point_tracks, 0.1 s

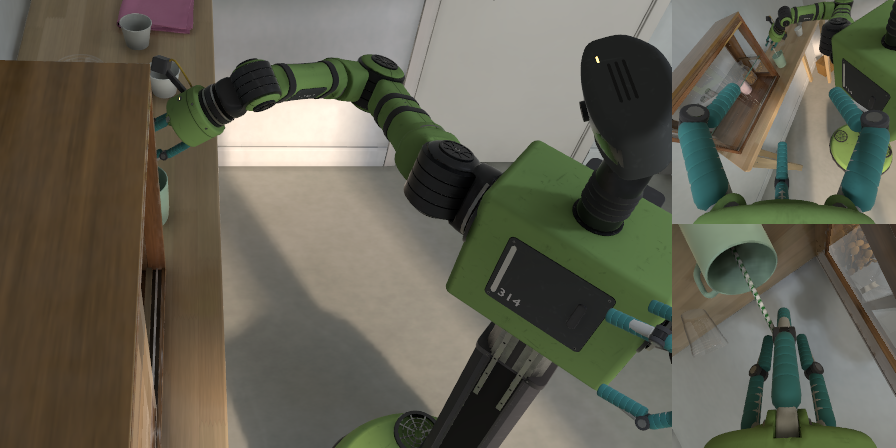R -322 -123 1149, -88 38 29, 12 76 -63, 36. L 276 109 698, -67 -35 65, 73 -47 50, 102. Camera 2085, 13 -65 -75
0: (195.8, 114.7, 1.115)
1: (135.2, 134.2, 1.167)
2: (133.2, 158.6, 1.131)
10: (747.4, 397.9, 0.620)
11: (650.2, 302.3, 0.729)
12: (583.7, 371.1, 0.668)

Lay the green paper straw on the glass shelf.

0: (194.7, 116.0, 1.116)
1: (134.1, 135.3, 1.168)
2: (132.1, 159.8, 1.132)
10: (748.3, 397.9, 0.620)
11: (651.0, 302.3, 0.729)
12: (584.5, 371.1, 0.668)
